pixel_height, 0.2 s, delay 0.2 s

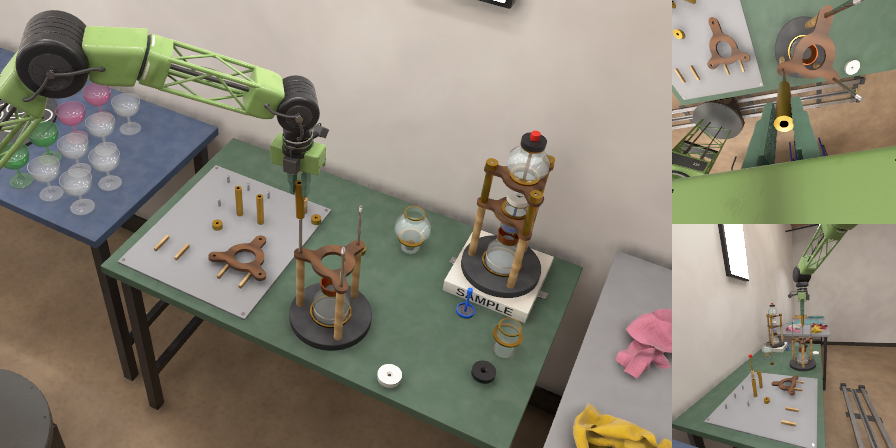R -39 1166 1303, 3 100 -1, 92 -3 -38, 19. Base. Camera 1556, 2 69 72, 100 -4 0

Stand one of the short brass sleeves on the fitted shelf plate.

R298196379500500500492 B500500500
